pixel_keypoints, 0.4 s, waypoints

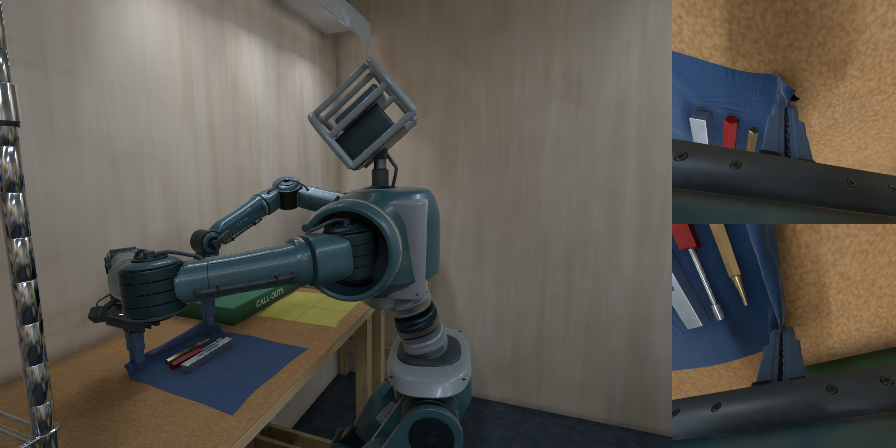R -334 253 1055, -1 99 11, -90 -5 44, 2. L -425 284 862, 3 98 18, -90 -5 44, 2. Base. Camera 434, -2 -99 -14

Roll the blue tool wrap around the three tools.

R384564476388634478383633475 L309605471311685474320689470 B500500500
